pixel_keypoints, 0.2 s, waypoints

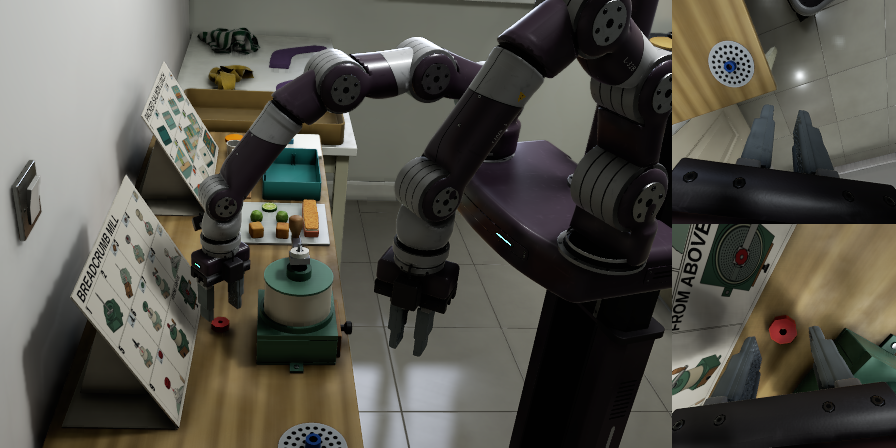R -209 149 1384, -7 87 49, 72 -30 63, 51. L 97 154 1011, -6 87 49, 90 26 -35, 23. Base. Camera 869, 7 -87 -48

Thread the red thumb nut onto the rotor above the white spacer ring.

R384551508369643509399624506 L581557500 B500500500
